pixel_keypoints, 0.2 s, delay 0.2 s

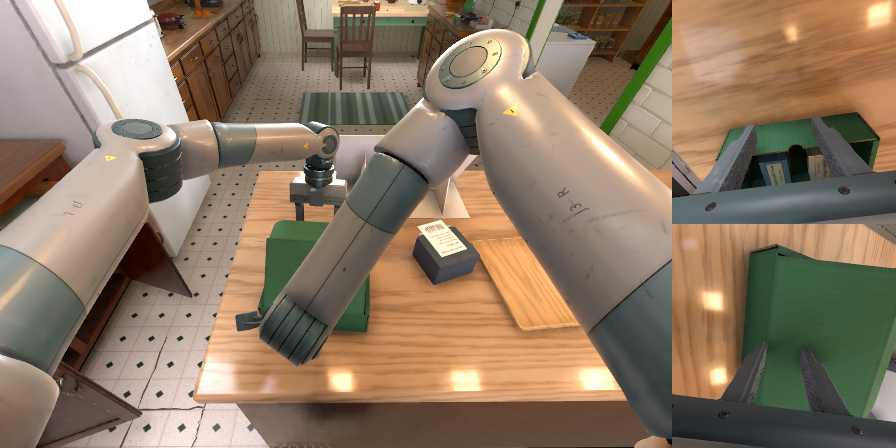R -36 159 628, 5 13 99, 7 -99 13, 46. L -45 47 781, -3 88 47, 100 6 -6, 75. Base. Camera 661, 0 -71 -70

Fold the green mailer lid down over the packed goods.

R474645522480645523483602515 L481412418501485432462481432
